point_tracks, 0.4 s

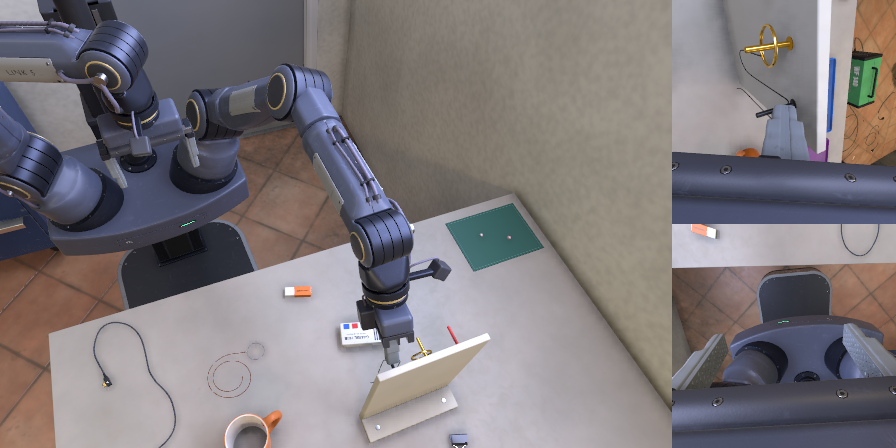R -298 -93 800, -6 55 83, -91 32 -27, 110. L 90 211 769, 12 86 50, 18 48 -86, 0. Base. Camera 1026, 6 -55 -83
0: (136.6, 114.9, 0.700)
1: (195.6, 156.7, 0.818)
2: (117.4, 179.1, 0.782)
10: (385.7, 295.8, 0.709)
11: (392.5, 358.2, 0.761)
12: (389.0, 349.4, 0.778)
base: (0.000, 0.000, 0.000)

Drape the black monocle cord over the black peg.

0: (136.5, 114.9, 0.700)
1: (195.5, 156.7, 0.818)
2: (117.4, 179.2, 0.782)
